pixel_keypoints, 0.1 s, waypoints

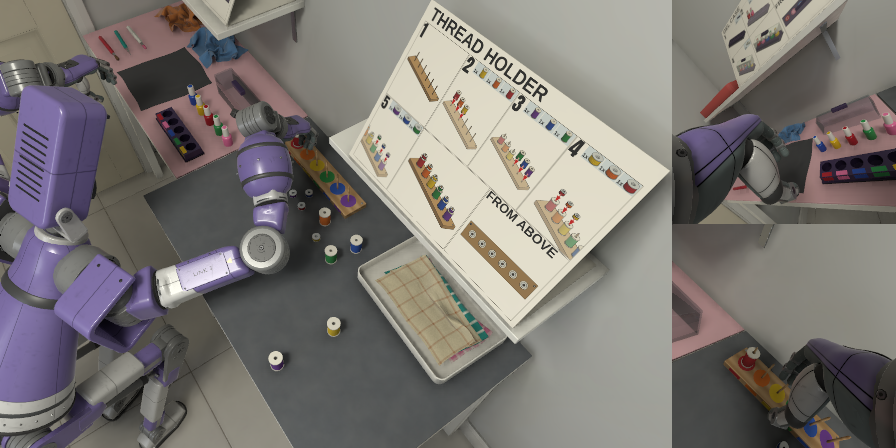R -108 -198 1312, 3 53 84, 68 -63 37, 43, tips 15 17 125, 21 75 126, 4 76 125, -13 77 122. L -598 -351 1302, 16 28 95, -44 88 -18, 40, tips 15 -19 124, 21 -74 126, 4 -74 125, -13 -74 122. Base. Camera 1081, 0 -56 -83

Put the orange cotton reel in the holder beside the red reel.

R467373469463430473479412470t500501500i500500500m500500500r500500499 L240257500265310501275285500t500500500i500501500m500501500r500500500 B500500500
